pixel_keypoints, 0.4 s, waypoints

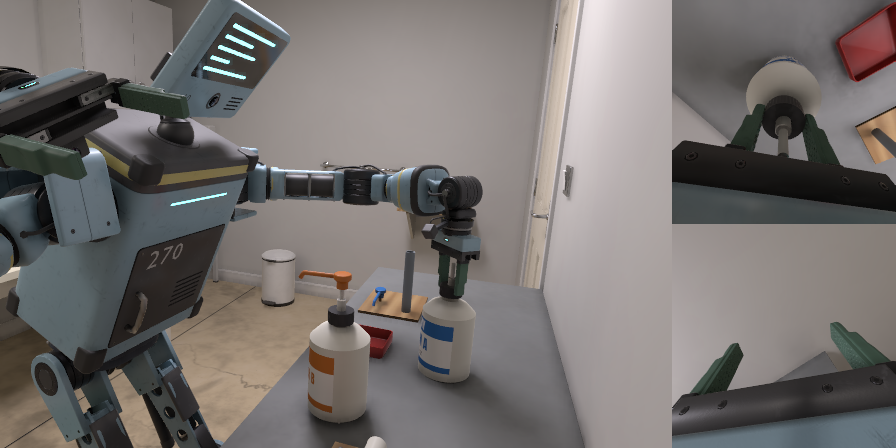R -176 -78 394, 91 24 -34, -42 54 -73, 110. L 254 136 1035, -4 98 21, -38 -21 90, 47. Base. Camera 1329, 4 -98 -21

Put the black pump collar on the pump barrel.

R196328500 L618515501615587496611598508 B500500500
